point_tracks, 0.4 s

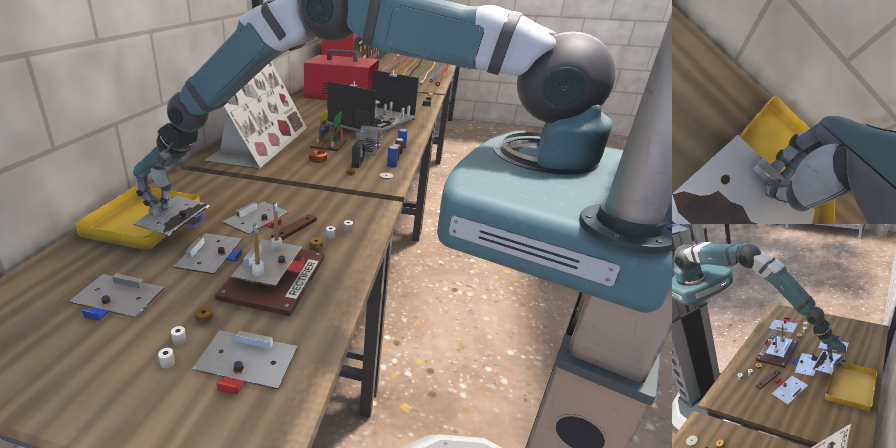R -383 -44 1012, 5 87 50, -94 -13 33, 7, tips 16 38 124, 24 60 124, 7 60 125. Base. Camera 552, 2 -87 -49
0: (145.5, 151.1, 0.952)
1: (164.5, 203.7, 1.008)
2: (154.6, 202.2, 1.016)
3: (0.016, 0.038, 0.124)
4: (0.024, 0.060, 0.124)
5: (0.007, 0.060, 0.125)
base: (0.000, 0.000, 0.000)

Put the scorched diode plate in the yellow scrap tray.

0: (144.5, 151.8, 0.955)
1: (162.5, 204.0, 1.011)
2: (155.1, 203.0, 1.018)
3: (0.017, 0.061, 0.115)
4: (0.022, 0.052, 0.122)
5: (0.005, 0.049, 0.121)
base: (0.090, 0.000, 0.000)
